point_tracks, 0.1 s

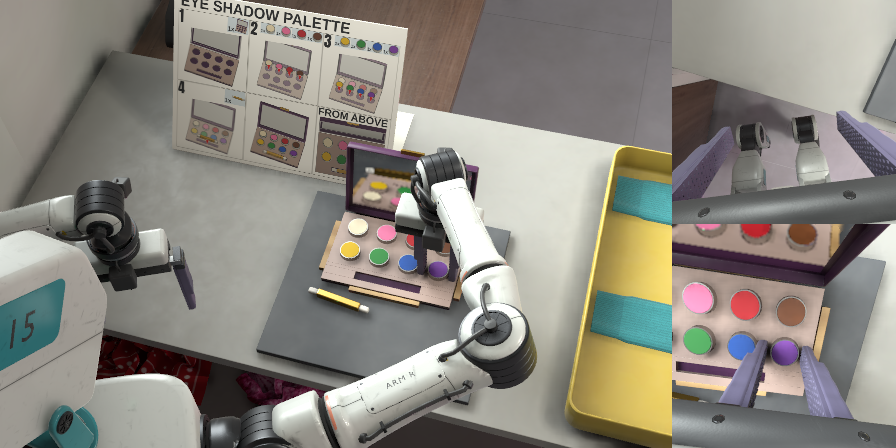R 168 74 1597, 7 56 82, 95 21 -22, 41. L -291 126 1475, 7 56 82, 99 -16 3, 128. Base. Camera 1404, -7 -56 -82
0: (438.1, 227.1, 1.498)
1: (418.6, 263.6, 1.604)
2: (454.8, 271.7, 1.590)
10: (125.1, 263.8, 1.377)
11: (192.3, 297.6, 1.477)
12: (96.2, 313.1, 1.473)
base: (0.000, 0.000, 0.000)

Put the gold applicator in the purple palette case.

0: (438.2, 224.9, 1.493)
1: (416.9, 261.3, 1.600)
2: (456.7, 270.2, 1.585)
10: (125.1, 264.0, 1.377)
11: (192.4, 297.7, 1.478)
12: (96.3, 313.2, 1.474)
